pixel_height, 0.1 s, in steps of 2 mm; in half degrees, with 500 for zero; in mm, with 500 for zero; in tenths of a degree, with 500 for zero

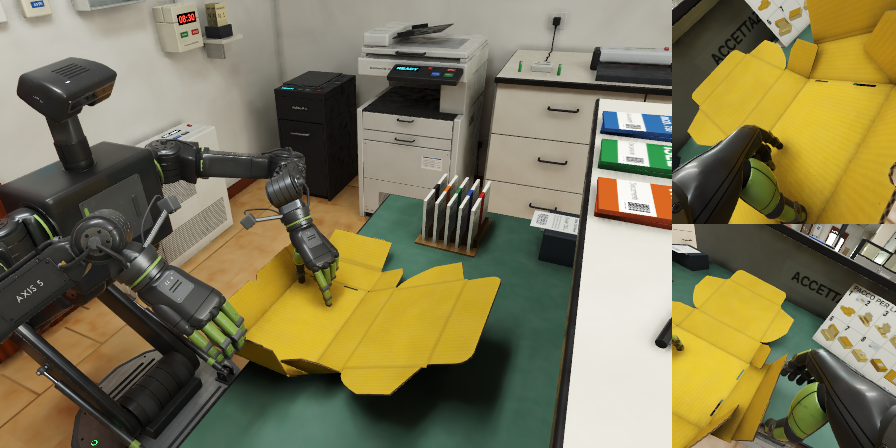R -209 515 542, 11 97 21, 89 0 -46, 64, tips 15 7 124, 21 86 125, 4 86 125, -13 87 122, -27 89 109. L -77 644 793, 1 100 0, -62 0 79, 58, tips 14 4 124, 15 -96 125, 6 -43 73, -10 -41 65, -22 -40 59. Base. Camera 1460, -2 52 85, 100 5 0

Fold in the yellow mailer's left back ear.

R227305486489496506501t500500500i501500501m500500500r500500500 L314291404500500500501t501500500i500500501m500500500r500500500l500500500 B500500500
